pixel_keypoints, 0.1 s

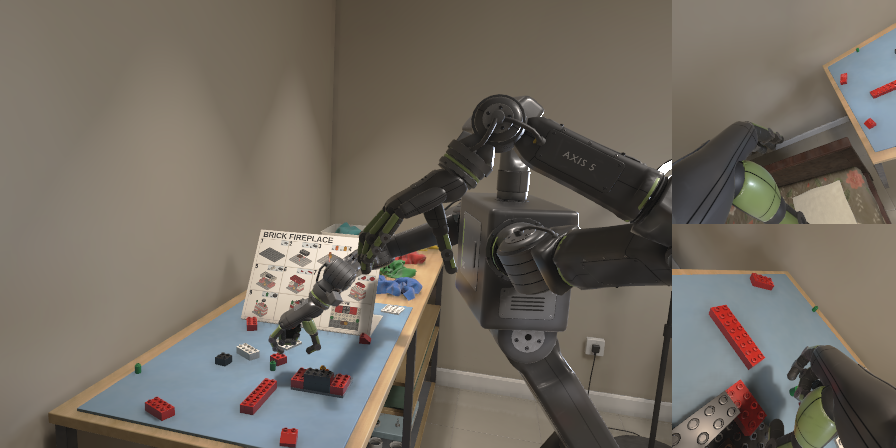R -99 315 1281, -3 98 18, -100 -1 -9, 33, tips 16 13 109, 16 80 110, 6 44 74, -10 40 66, -21 39 59. L 102 56 740, -3 98 18, 100 3 -3, 96, tips 15 12 123, 21 -106 124, 4 -106 125, -13 -107 122, -28 -104 102. Base. Camera 1410, 3 -98 -18

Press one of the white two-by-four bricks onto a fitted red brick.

R456620505467691502443689508t500500500i500500500m500500499r500500500l500500501 L576431500612561500530556500 B500500500
